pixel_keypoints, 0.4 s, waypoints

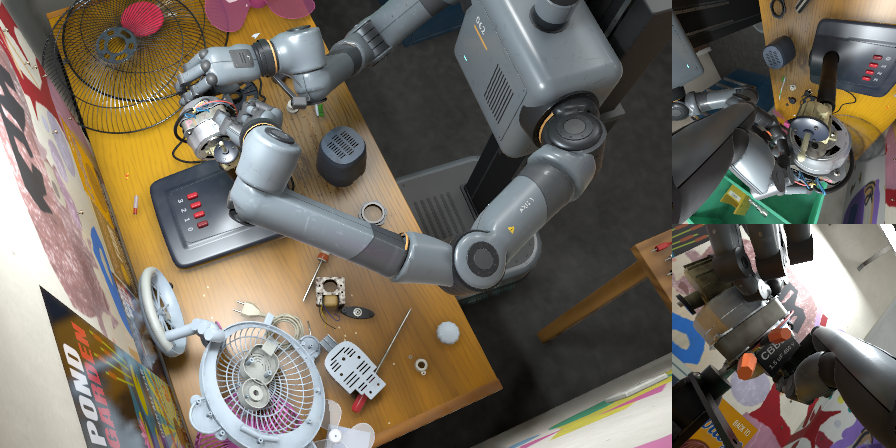R -258 -220 1149, -84 38 39, -43 0 -91, 0, tips 15 43 122, 24 49 124, 6 48 121, -14 43 56. L -178 -179 1087, -74 -48 47, -58 11 -80, 0, tips 18 -36 108, 24 -53 108, 6 -44 65, -13 -41 57. Base. Camera 1384, 4 -38 -93

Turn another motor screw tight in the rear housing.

R405260500356311502347308498t506527486i498477487m500493495r500499500 L434373478385339499397333497t500506500i501493500m500501503r500501503 B500500500
